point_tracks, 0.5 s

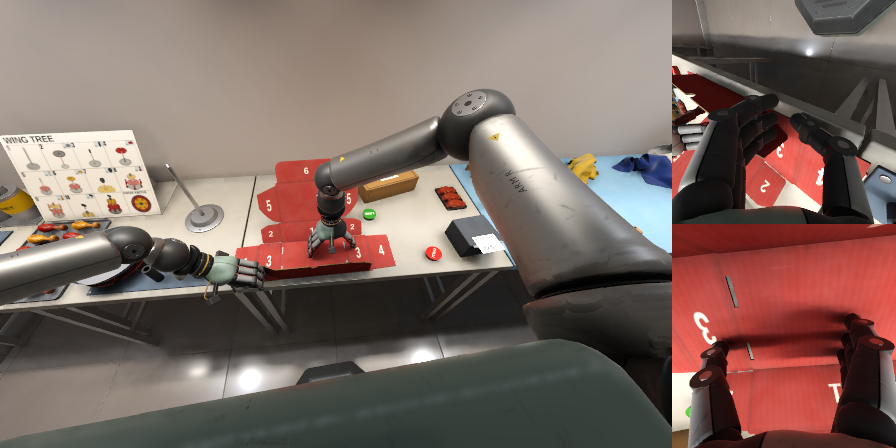R -15 78 761, -1 61 79, -99 8 -7, 126, tips 0 -76 144, 23 74 146, 0 75 146, -23 74 147. L -237 172 666, 61 43 66, -78 45 43, 13, tips 0 16 145, 23 -15 147, 0 -15 147, -23 -15 147. Base. Head -9 52. Camera 662, 0 -62 -78
0: (330.4, 224.3, 0.667)
1: (351.8, 244.0, 0.767)
2: (309.0, 247.6, 0.756)
3: (0.000, -0.076, 0.144)
4: (0.023, 0.074, 0.146)
5: (0.000, 0.075, 0.146)
6: (-0.023, 0.074, 0.147)
10: (216.3, 268.8, 0.586)
11: (251.7, 282.7, 0.673)
12: (258.8, 278.8, 0.659)
13: (0.000, 0.016, 0.145)
14: (0.023, -0.015, 0.147)
15: (0.000, -0.015, 0.147)
16: (-0.023, -0.015, 0.147)
base: (0.000, 0.000, 0.000)
head: (-0.150, 0.901)

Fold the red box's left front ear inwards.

0: (331.4, 227.5, 0.675)
1: (351.2, 247.0, 0.775)
2: (311.1, 250.3, 0.764)
3: (0.000, -0.073, 0.146)
4: (0.023, 0.076, 0.146)
5: (0.000, 0.073, 0.147)
6: (-0.023, 0.074, 0.146)
10: (241.9, 248.3, 0.625)
11: (272.1, 263.9, 0.712)
12: (279.3, 259.8, 0.698)
13: (0.000, 0.017, 0.145)
15: (0.000, -0.014, 0.146)
head: (-0.148, 0.902)
